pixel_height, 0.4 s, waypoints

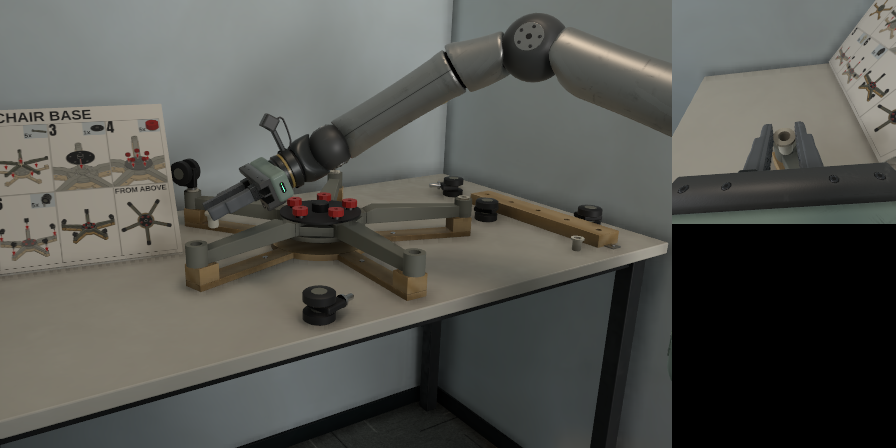R -196 295 1016, -84 39 -38, -42 -3 91, 24. Camera 427, 0 30 95, 100 -1 0

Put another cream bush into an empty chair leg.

R197221113493502505477
